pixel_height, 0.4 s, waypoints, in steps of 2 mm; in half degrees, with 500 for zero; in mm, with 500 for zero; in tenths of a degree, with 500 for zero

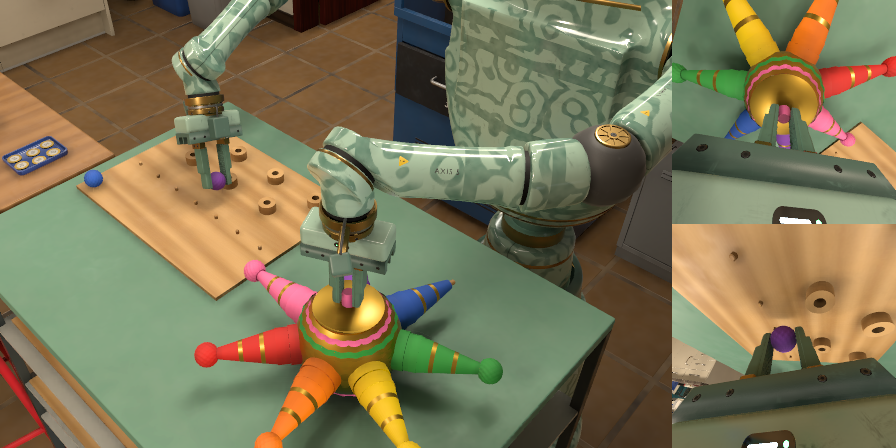R -229 783 1030, 10 87 -48, 73 26 63, 31. L 6 688 652, 0 100 -1, -94 0 33, 16. Base. Camera 1700, -1 65 76, 100 2 0

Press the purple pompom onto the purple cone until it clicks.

R254190463490438548490 L347294504501500500484 B500500500
